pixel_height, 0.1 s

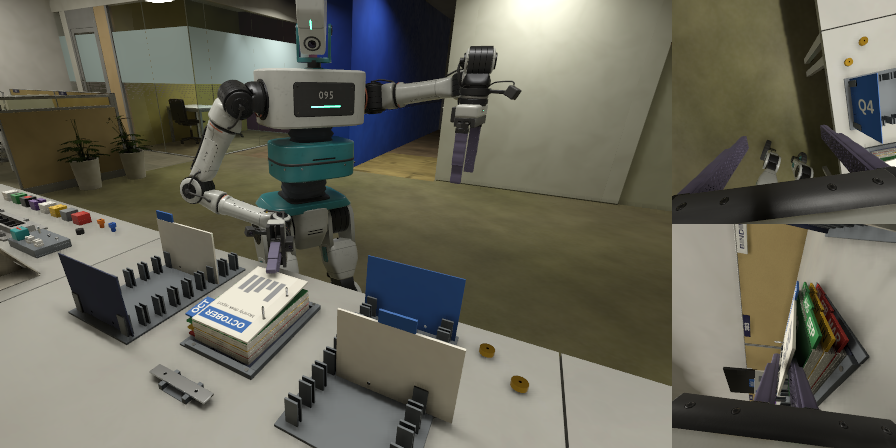R -148 430 736, 6 9 -99, 1 100 9, 16. L 326 211 877, 0 100 0, -53 0 -85, 128. Base. Camera 512, 0 38 93, 100 -1 0

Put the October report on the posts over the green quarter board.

R271271083500496500499 B500500500
